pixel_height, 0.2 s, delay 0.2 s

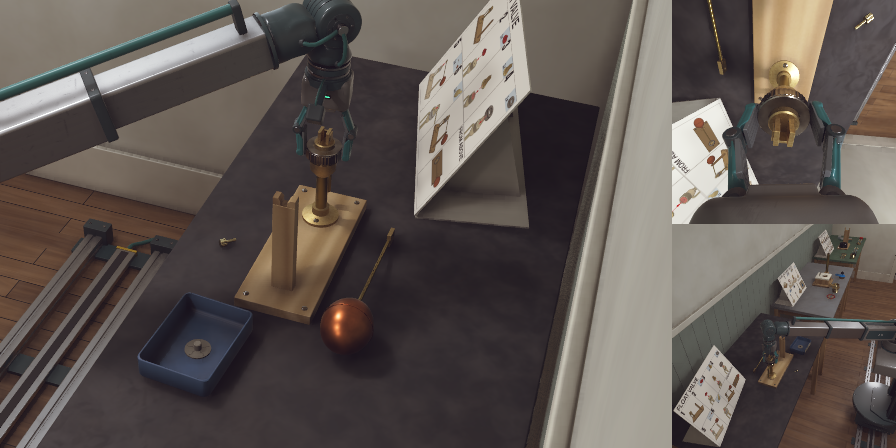R 31 939 1351, 0 100 0, -99 0 15, 57. Camera 1092, 3 63 78, 100 -5 0

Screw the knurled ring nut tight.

R323147154500498500514
